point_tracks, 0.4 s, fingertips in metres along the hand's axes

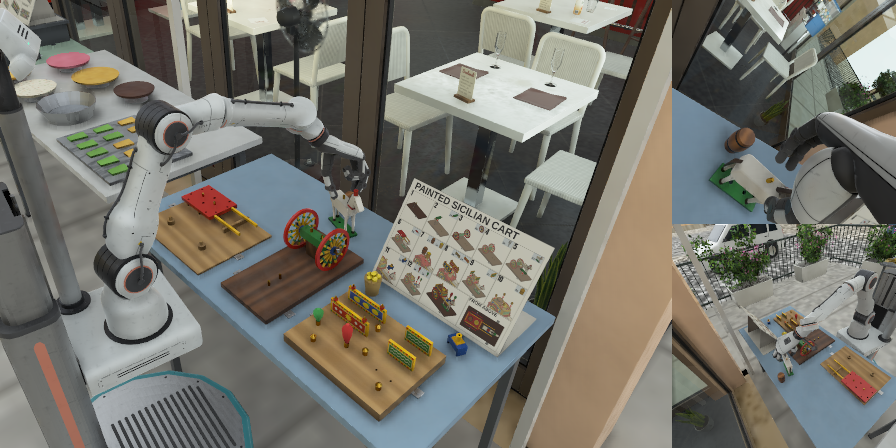R 27 -104 1718, 9 92 39, 87 -26 42, 53, tips 21 29 177, 34 104 178, 9 103 178, -14 57 94, -31 55 85. Base. Camera 1048, 3 -81 -59
0: (340.6, 150.9, 1.671)
1: (333.6, 191.8, 1.703)
2: (354.2, 186.1, 1.733)
3 thumb: (0.021, 0.029, 0.177)
4 index: (0.034, 0.104, 0.178)
5 middle: (0.009, 0.103, 0.178)
6 ring: (-0.014, 0.057, 0.094)
7 little: (-0.031, 0.055, 0.085)
base: (0.000, 0.000, 0.000)

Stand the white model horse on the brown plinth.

0: (340.2, 161.6, 1.692)
1: (333.2, 201.7, 1.724)
2: (353.7, 195.9, 1.754)
7 little: (-0.030, 0.055, 0.085)
